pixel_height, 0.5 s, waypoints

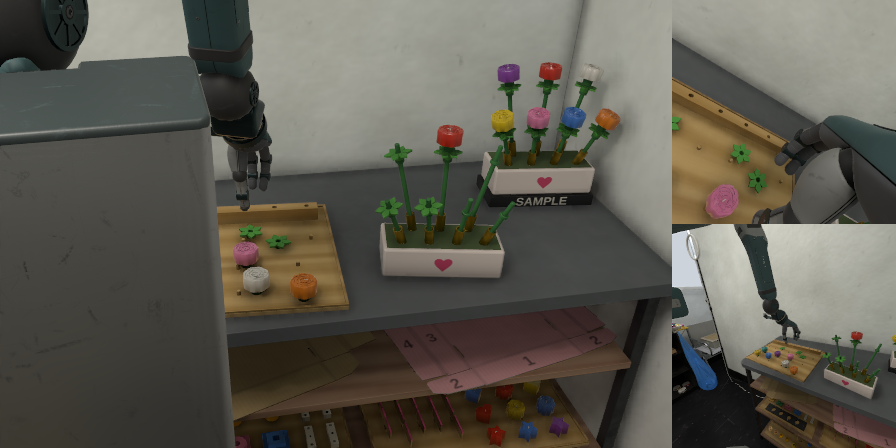R -123 516 962, 0 100 0, 21 0 98, 50, tips 15 14 124, 24 79 125, 6 80 125. Base. Camera 669, 1 51 86, 100 -2 0

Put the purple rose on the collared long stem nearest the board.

R185239072500477500499t500500500i500500500m500500500 B500500500
